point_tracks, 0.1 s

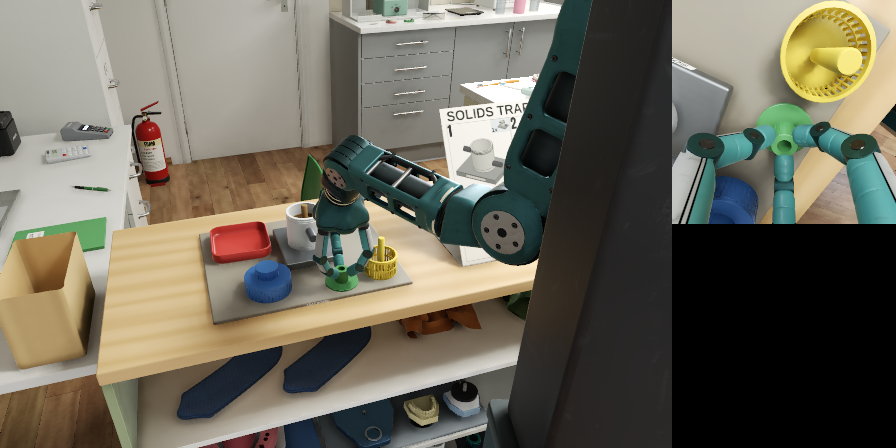R 10 77 947, 2 86 50, 23 49 -84, 18, tips 0 -18 152, 15 9 152, -15 9 152. Camera 1442, -2 -87 -50
0: (339.5, 207.0, 0.887)
1: (337.8, 260.1, 0.963)
2: (342.9, 272.0, 0.931)
3: (0.000, -0.018, 0.152)
4: (0.015, 0.009, 0.152)
5: (-0.015, 0.009, 0.152)

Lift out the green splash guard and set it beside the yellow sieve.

0: (339.4, 207.3, 0.887)
1: (338.8, 262.8, 0.957)
2: (341.8, 269.8, 0.937)
3: (0.000, -0.013, 0.150)
4: (0.009, 0.006, 0.149)
5: (-0.007, 0.004, 0.148)
